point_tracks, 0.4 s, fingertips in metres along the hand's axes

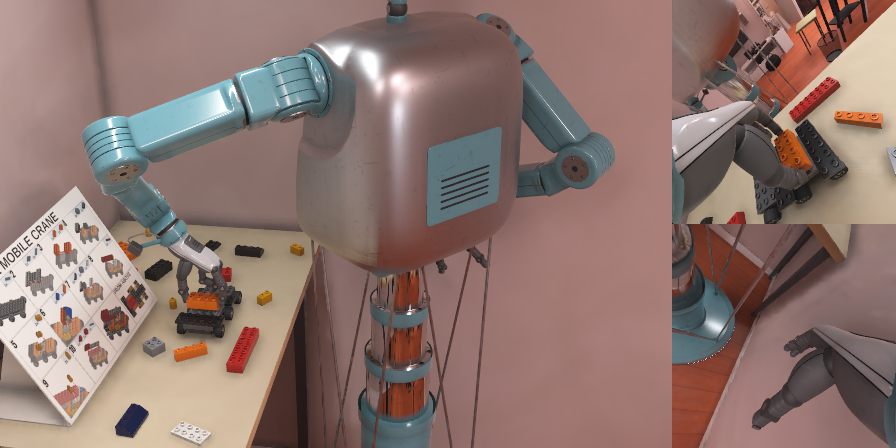R 300 98 2009, 42 83 37, -78 11 62, 96, tips 15 -12 123, 21 106 124, 4 106 125. L -268 152 1739, 2 90 44, -99 -6 16, 39, tips 15 -9 124, 14 -81 125, 7 -44 63. Base. Camera 982, -1 -89 -45
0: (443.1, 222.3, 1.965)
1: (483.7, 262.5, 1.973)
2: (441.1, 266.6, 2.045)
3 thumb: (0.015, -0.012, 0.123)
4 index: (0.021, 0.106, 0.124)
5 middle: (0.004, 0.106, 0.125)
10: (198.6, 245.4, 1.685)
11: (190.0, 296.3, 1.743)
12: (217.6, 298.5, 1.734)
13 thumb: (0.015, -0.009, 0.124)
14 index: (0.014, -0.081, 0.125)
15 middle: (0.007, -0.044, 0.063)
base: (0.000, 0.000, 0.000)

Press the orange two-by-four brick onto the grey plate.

0: (443.1, 222.2, 1.965)
1: (483.7, 262.3, 1.973)
2: (441.0, 266.5, 2.045)
10: (198.2, 245.7, 1.687)
11: (193.1, 296.8, 1.744)
12: (213.7, 298.3, 1.737)
13 thumb: (0.017, -0.038, 0.120)
14 index: (0.018, -0.053, 0.120)
15 middle: (0.007, -0.045, 0.063)
